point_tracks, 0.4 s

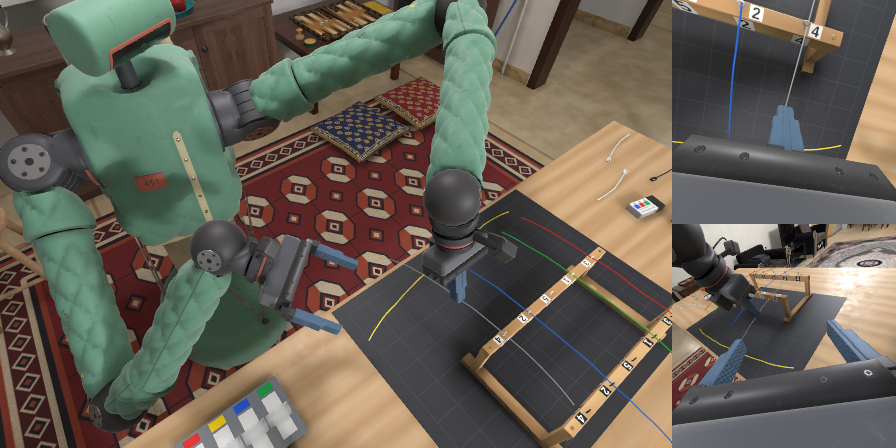R 9 112 626, 93 36 8, -24 74 -62, 110. L 222 128 708, 21 81 55, -80 46 -38, 0. Camera 1586, -1 -65 -76
0: (271.0, 266.1, 0.616)
1: (349.4, 260.2, 0.666)
2: (331.0, 329.3, 0.585)
10: (453.7, 241.4, 0.642)
11: (452.7, 295.8, 0.704)
12: (460.1, 290.0, 0.712)

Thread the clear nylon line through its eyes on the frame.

0: (270.7, 266.2, 0.616)
1: (349.2, 260.2, 0.666)
2: (330.7, 329.4, 0.585)
10: (455.3, 244.0, 0.636)
11: (454.7, 298.3, 0.698)
12: (461.8, 292.1, 0.706)
